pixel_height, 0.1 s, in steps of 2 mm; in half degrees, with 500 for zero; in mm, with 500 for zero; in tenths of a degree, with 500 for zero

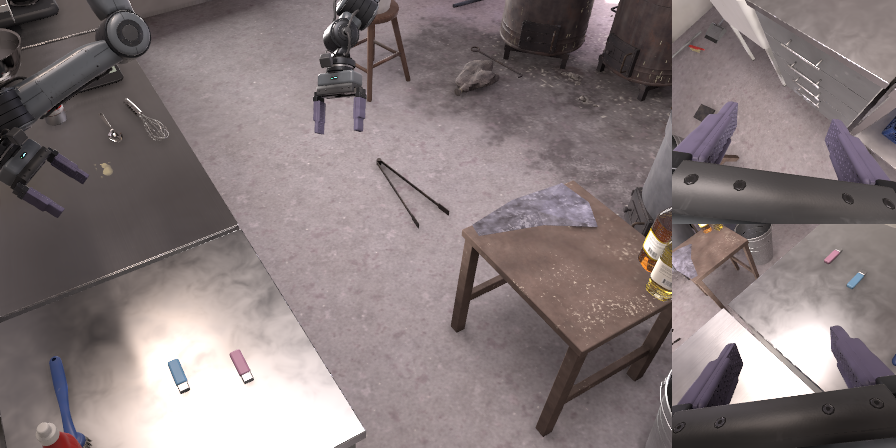R -573 839 941, 74 65 -15, -19 -1 -98, 94. L -21 854 1162, -5 70 -71, -86 33 39, 94. Base. Camera 1990, -2 71 71, 100 3 0

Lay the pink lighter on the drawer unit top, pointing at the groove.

R068192576500500500500 L338126569500500500500 B514497540
